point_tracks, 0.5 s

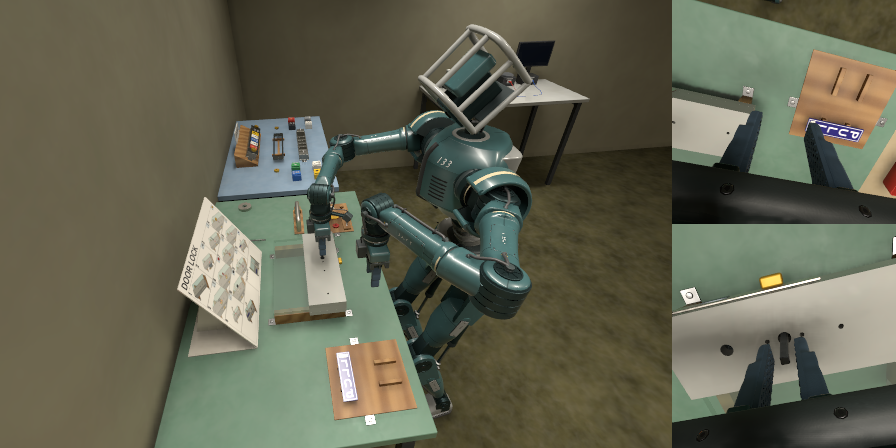R -46 82 1180, 1 81 58, 14 58 -81, 22. L 96 133 932, 1 81 59, 14 59 -80, 42. Base. Camera 887, -1 -81 -59
0: (319.9, 217.9, 1.110)
1: (320.5, 243.9, 1.197)
2: (321.8, 251.9, 1.163)
10: (374.4, 238.3, 0.861)
11: (374.5, 282.9, 0.907)
12: (369.3, 266.1, 0.957)
base: (0.000, 0.000, 0.000)

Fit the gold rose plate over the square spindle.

0: (319.8, 210.9, 1.098)
1: (320.4, 237.7, 1.185)
2: (321.8, 245.6, 1.151)
